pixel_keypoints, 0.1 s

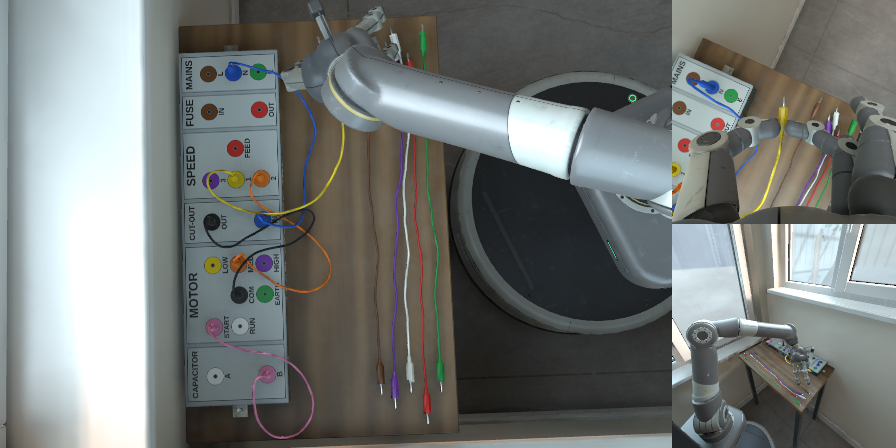R -12 -252 1295, -17 -32 93, 92 -40 3, 4, tips 0 -16 158, 30 95 176, 0 11 160, -30 96 176. Base. Camera 1373, -1 -12 -99

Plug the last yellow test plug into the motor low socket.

R490235454474247463486241464t500512493i500502499m500482489r500501499 B500500500
